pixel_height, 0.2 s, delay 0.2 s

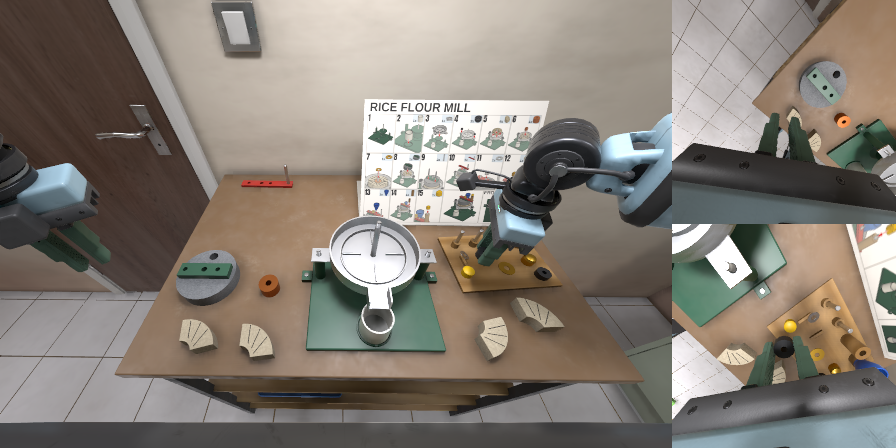R 284 370 272, 0 100 0, 34 0 94, 26. L -339 272 192, 0 100 0, 86 0 51, 15. Base. Head 0 47. Camera 474, 0 73 68, 100 0 0

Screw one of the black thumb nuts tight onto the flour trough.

R455235151500439500495 L088257201 B500500500 E500499
